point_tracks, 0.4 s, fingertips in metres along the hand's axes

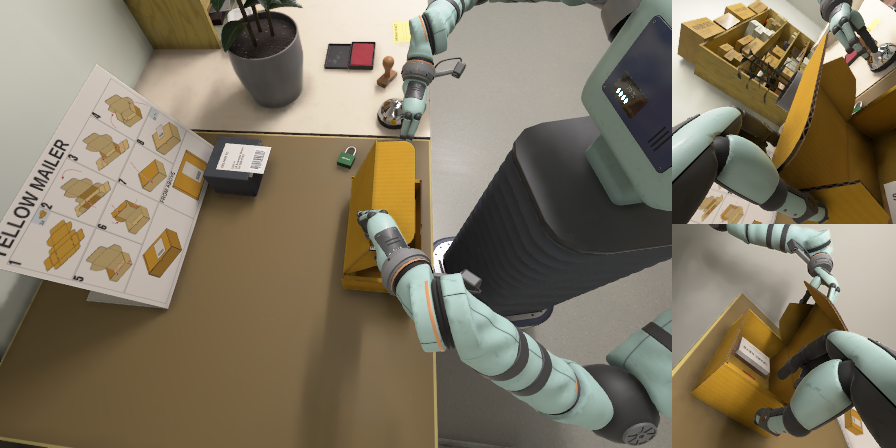R 151 -174 687, -6 73 68, -31 64 -71, 23, tips 12 15 104, 13 63 105, 5 38 64. L 54 18 530, -23 10 97, 35 93 -1, 46, tips 15 1 106, 13 -76 107, 5 -39 58. Base. Camera 680, -7 -43 -90
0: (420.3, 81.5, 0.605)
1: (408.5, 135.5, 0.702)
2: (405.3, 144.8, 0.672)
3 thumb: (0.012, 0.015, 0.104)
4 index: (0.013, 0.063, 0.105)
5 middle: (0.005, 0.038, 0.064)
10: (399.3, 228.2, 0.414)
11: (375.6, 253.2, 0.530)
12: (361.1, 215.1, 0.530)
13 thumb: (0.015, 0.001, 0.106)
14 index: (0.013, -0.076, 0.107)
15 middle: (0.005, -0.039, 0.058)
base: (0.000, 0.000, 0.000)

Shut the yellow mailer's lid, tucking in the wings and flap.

0: (394.1, 70.8, 0.594)
1: (382.6, 130.3, 0.683)
2: (376.5, 136.8, 0.651)
3 thumb: (0.013, 0.016, 0.104)
5 middle: (0.006, 0.037, 0.063)
10: (392.4, 227.5, 0.412)
11: (373.9, 254.4, 0.529)
12: (357.2, 213.4, 0.530)
13 thumb: (0.012, 0.007, 0.103)
14 index: (0.013, -0.083, 0.105)
15 middle: (0.005, -0.036, 0.064)
